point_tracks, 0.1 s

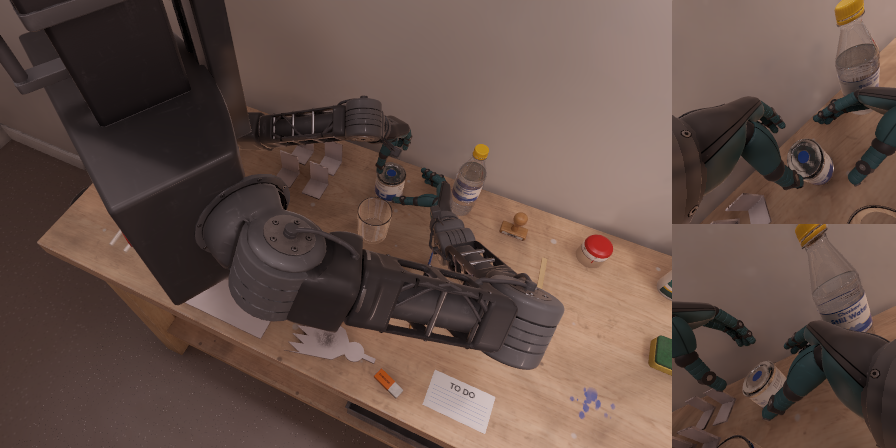R 183 -91 1133, -67 -32 67, 69 -61 39, 96, tips 15 -9 124, 21 103 125, 4 103 126, -13 104 122. L 133 -160 1118, 1 53 85, -63 66 -40, 81, tips 15 1 124, 21 -95 126, 4 -95 125, -12 -96 122. Base. Camera 979, 0 -54 -84
0: (452.7, 199.8, 1.053)
1: (395.6, 199.7, 1.111)
2: (425.6, 171.6, 1.156)
3: (0.015, -0.009, 0.124)
4: (0.021, 0.103, 0.125)
5: (0.004, 0.103, 0.126)
6: (-0.013, 0.104, 0.122)
10: (396.2, 119.5, 1.016)
11: (378.6, 168.7, 1.098)
12: (403.2, 142.9, 1.138)
13: (0.015, 0.001, 0.124)
14: (0.021, -0.095, 0.126)
15: (0.004, -0.095, 0.125)
16: (-0.012, -0.096, 0.122)
base: (0.000, 0.000, 0.000)

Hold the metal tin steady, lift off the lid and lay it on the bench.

0: (452.5, 201.0, 1.058)
1: (395.7, 200.7, 1.116)
2: (425.7, 172.8, 1.161)
10: (395.5, 119.2, 1.017)
11: (377.9, 168.4, 1.098)
12: (402.7, 142.6, 1.139)
16: (-0.013, -0.096, 0.122)
